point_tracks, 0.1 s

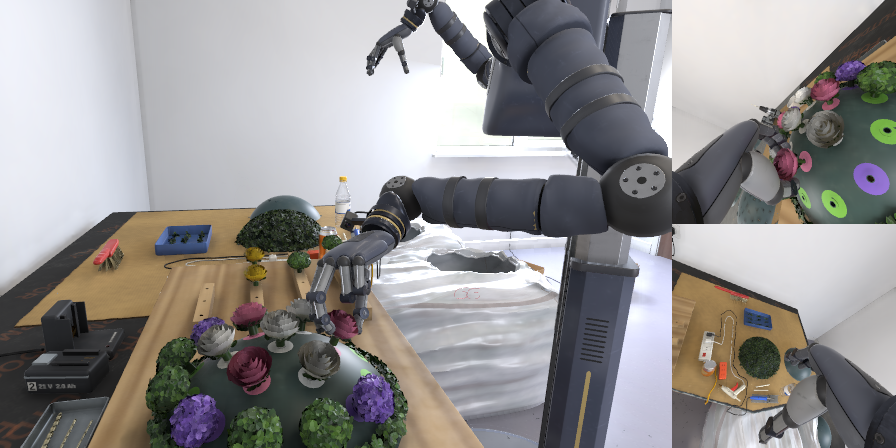R 161 -477 1365, -1 97 24, -93 -10 36, 96, tips 15 -12 123, 21 106 124, 4 106 125, -13 107 122, -28 104 102. L 7 134 594, -5 98 -21, 74 18 65, 42, tips 15 -17 124, 24 -74 125, 6 -74 125, -10 -43 56, -22 -42 51. Base. Camera 471, 1 -97 -24
0: (388.2, 27.7, 1.336)
1: (405.2, 68.8, 1.345)
2: (368.9, 69.9, 1.386)
3: (0.015, -0.012, 0.123)
4: (0.021, 0.106, 0.124)
5: (0.004, 0.106, 0.125)
6: (-0.013, 0.107, 0.122)
7: (-0.028, 0.104, 0.102)
10: (344.2, 235.1, 0.619)
11: (356.1, 323.2, 0.614)
12: (322.5, 321.7, 0.574)
13: (0.015, -0.017, 0.124)
14: (0.024, -0.074, 0.125)
15: (0.006, -0.074, 0.125)
16: (-0.010, -0.043, 0.056)
17: (-0.022, -0.042, 0.051)
base: (0.000, 0.000, 0.000)

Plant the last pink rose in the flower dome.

0: (388.3, 27.7, 1.336)
1: (405.3, 68.9, 1.345)
2: (369.0, 69.9, 1.386)
10: (348.5, 221.5, 0.621)
11: (364.8, 309.5, 0.622)
12: (322.0, 306.3, 0.571)
13: (0.015, -0.006, 0.124)
14: (0.024, -0.086, 0.125)
15: (0.006, -0.087, 0.125)
16: (-0.010, -0.041, 0.060)
17: (-0.021, -0.040, 0.054)
